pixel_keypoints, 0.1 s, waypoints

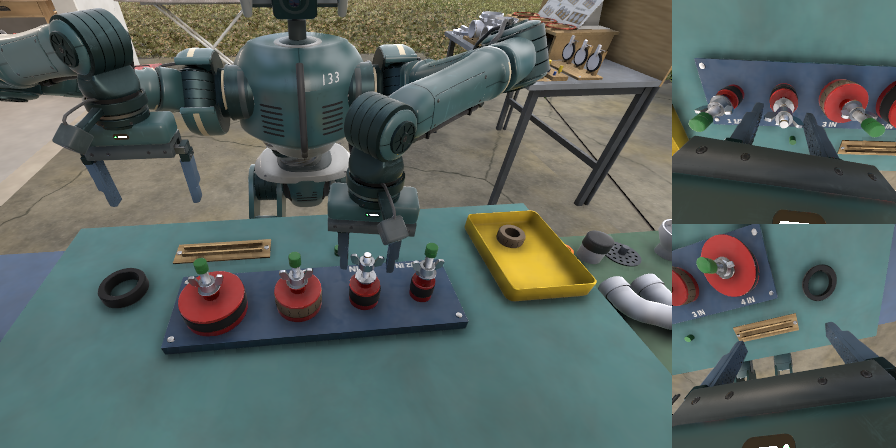R -275 -44 516, -1 76 64, -100 6 -8, 110. L 46 54 501, -1 76 65, -100 -6 6, 56. Base. Camera 473, 1 -76 -65

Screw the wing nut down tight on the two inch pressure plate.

R289342500363452499275457501 L536453502504550502556555502 B501500500
